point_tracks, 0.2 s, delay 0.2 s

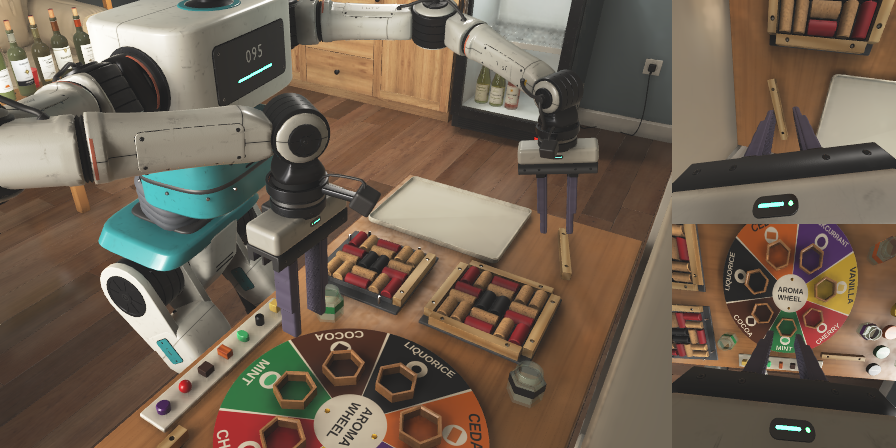R -41 117 737, 1 84 55, -59 44 -67, 40. L 413 2 1067, 18 85 49, -93 -1 36, 33. Base. Camera 668, -1 -84 -55
0: (299.2, 236.6, 0.671)
1: (317.3, 300.8, 0.757)
2: (288.4, 326.2, 0.717)
10: (556.1, 166.5, 1.009)
11: (540.4, 224.1, 1.077)
12: (571.0, 224.4, 1.058)
base: (0.000, 0.000, 0.000)

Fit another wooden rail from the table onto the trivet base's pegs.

0: (299.5, 236.7, 0.671)
1: (317.5, 300.8, 0.757)
2: (288.6, 326.2, 0.717)
10: (563.4, 177.7, 1.027)
11: (549.4, 233.8, 1.095)
12: (579.6, 233.4, 1.076)
